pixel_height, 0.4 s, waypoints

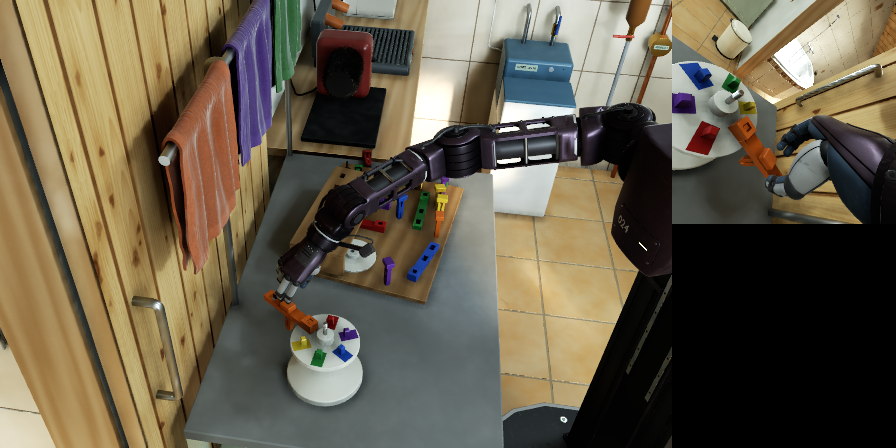R -62 936 904, -23 95 20, -65 0 -76, 33, tips 12 17 104, 20 63 105, 6 62 105, -8 34 55, -18 33 50. Base. Camera 1093, 1 65 76, 100 -2 0

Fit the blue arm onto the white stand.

R339269148495435489502t500499500i500501500m500501500r500500500l500500500 B500500500
